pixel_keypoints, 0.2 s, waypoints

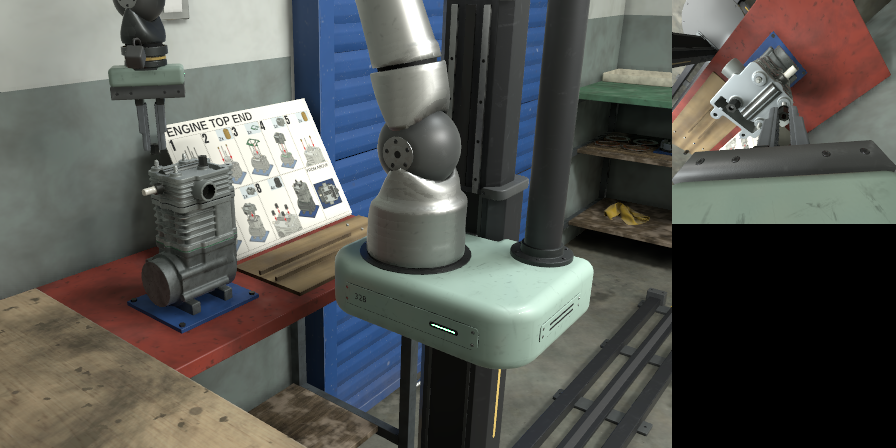R -294 -133 1068, 1 94 35, -98 8 -19, 12. Base. Camera 1273, -1 -94 -35

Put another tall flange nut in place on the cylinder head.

R311267501325379500313379502 B500500500
